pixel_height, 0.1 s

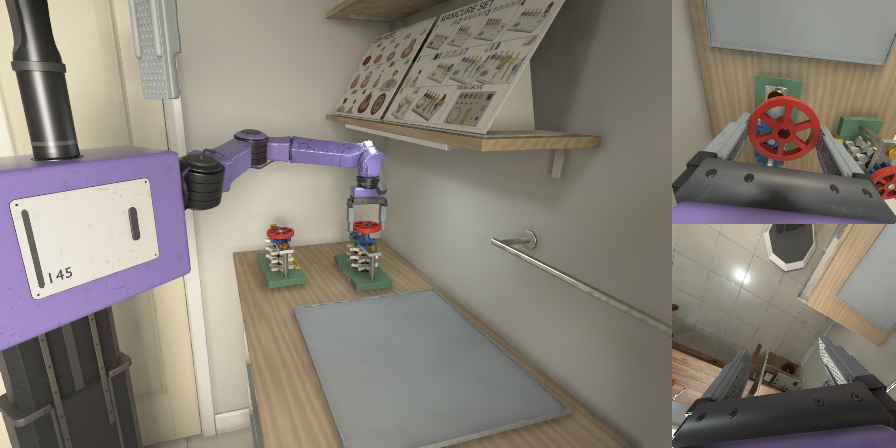R -148 -10 241, 0 100 0, 55 0 84, 94. L 96 374 1157, 0 100 -1, -98 0 -20, 88. Base. Camera 572, 0 30 95, 100 -1 0

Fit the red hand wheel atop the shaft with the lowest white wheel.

R075076581 L361219196501493500490 B500500500
